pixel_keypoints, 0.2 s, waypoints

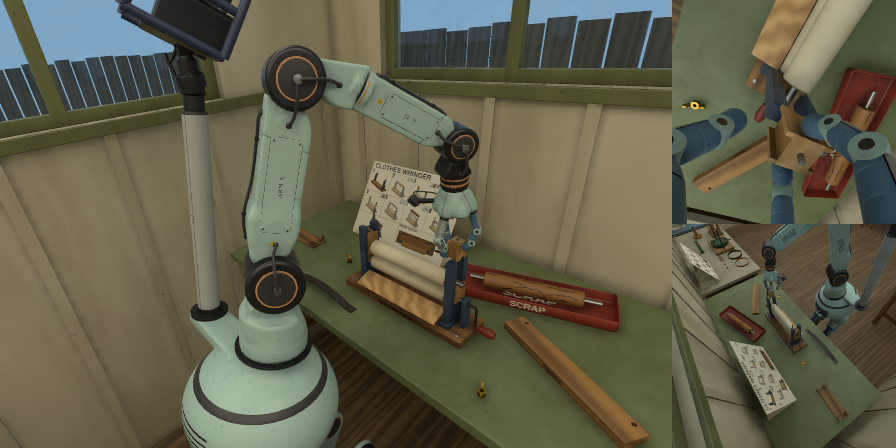R 281 46 895, 16 85 50, 73 -44 52, 44, tips 0 -41 147, 22 11 150, -22 11 150. Base. Camera 740, -8 -89 -45

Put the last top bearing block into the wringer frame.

R616462504611535510623520500t500500500i495499499m505499499 B500500500
